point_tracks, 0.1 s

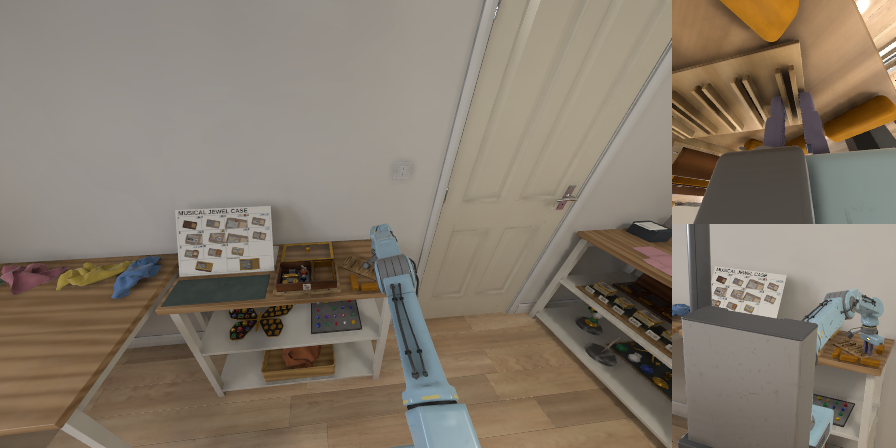R 189 208 1024, 0 85 53, 87 26 -42, 16. Base. Camera 1534, 0 -85 -52
0: (379.0, 247.7, 0.961)
1: (372.6, 267.2, 1.031)
2: (380.0, 269.9, 1.016)
base: (0.000, 0.000, 0.000)

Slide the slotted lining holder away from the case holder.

0: (378.4, 247.3, 0.963)
1: (372.6, 266.6, 1.035)
2: (378.9, 269.7, 1.018)
